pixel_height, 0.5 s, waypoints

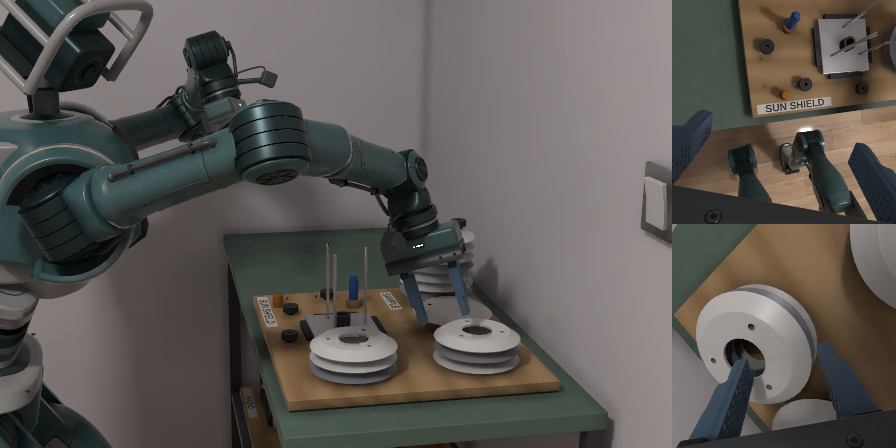R 156 491 1390, 31 95 -8, -92 32 23, 53. L -145 342 1670, 34 92 -21, -15 -17 -97, 110. Base. Camera 582, 0 25 97, 100 0 0

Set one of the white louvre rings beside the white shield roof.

R447327065500500499500 L247169240 B500500500
